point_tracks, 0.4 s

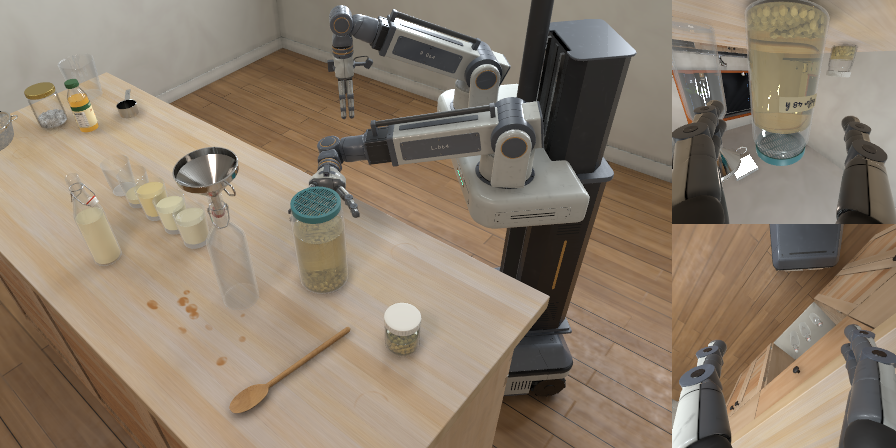R 30 -368 1705, 7 75 66, 4 65 -75, 126, tips 0 -75 146, 12 74 147, -12 74 147. L -28 -27 1345, -6 68 -73, 100 -1 -9, 126, tips 0 75 146, 12 -74 147, -12 -74 147. Camera 1899, -7 -75 -66
0: (342.8, 62.6, 1.626)
1: (343.8, 88.5, 1.760)
2: (346.6, 112.5, 1.649)
3: (0.000, -0.075, 0.146)
4: (0.012, 0.074, 0.147)
5: (-0.012, 0.074, 0.147)
10: (326.8, 179.9, 1.432)
11: (353.9, 211.4, 1.338)
12: (292.5, 212.0, 1.352)
13: (0.000, 0.075, 0.146)
14: (0.012, -0.074, 0.147)
15: (-0.012, -0.074, 0.147)

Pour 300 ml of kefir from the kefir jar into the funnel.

10: (324.5, 197.9, 1.390)
11: (352.4, 231.8, 1.295)
12: (289.0, 232.2, 1.309)
13: (0.000, 0.076, 0.145)
